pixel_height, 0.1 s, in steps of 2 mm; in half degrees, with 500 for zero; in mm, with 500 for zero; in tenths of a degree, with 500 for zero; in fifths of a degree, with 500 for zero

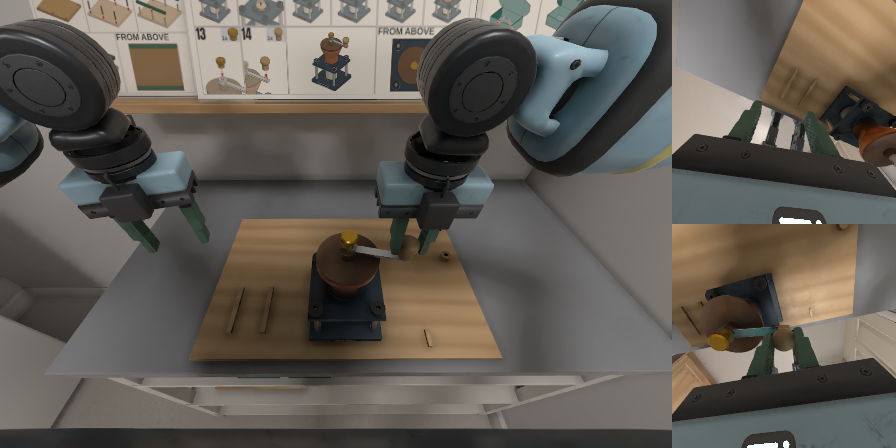R 104 264 216, 0 100 0, 100 0 0, 28. L -232 265 230, 0 100 0, 97 0 25, 60. Base. Head 0 46. Camera 1351, 0 72 70, 100 0 0

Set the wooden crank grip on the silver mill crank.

R408244543500500500472 L176237543500500500500 B500500500 E500499
